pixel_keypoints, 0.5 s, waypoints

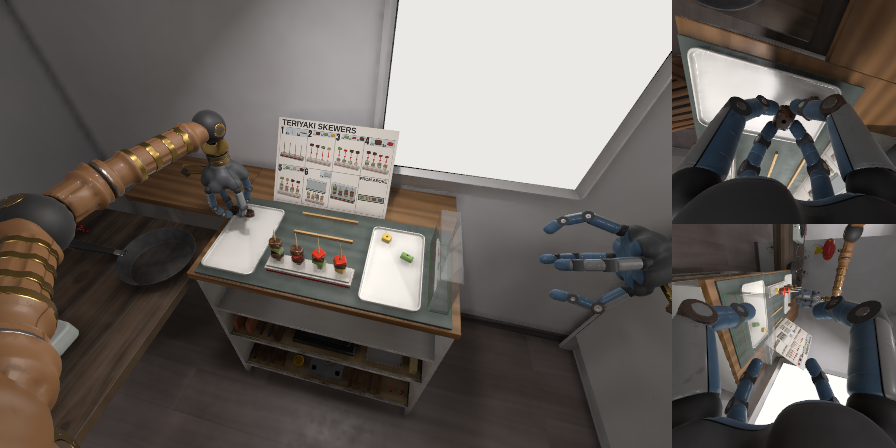R 452 77 629, -92 7 40, -5 -100 5, 112, tips 0 -66 179, 66 0 179, 0 66 178, -66 0 178. L -323 -49 981, 0 70 71, -72 -49 49, 32, tips 0 25 179, 23 -1 179, 0 -27 179, -24 1 179. Base. Head 7 45. Camera 760, 0 -71 -71

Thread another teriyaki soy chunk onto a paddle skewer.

R793553500721605500715505501t500500500i500500500m500500500r500500500 L402409403407456408415465414t500490496i489500494m499515493r512499494 B500500500
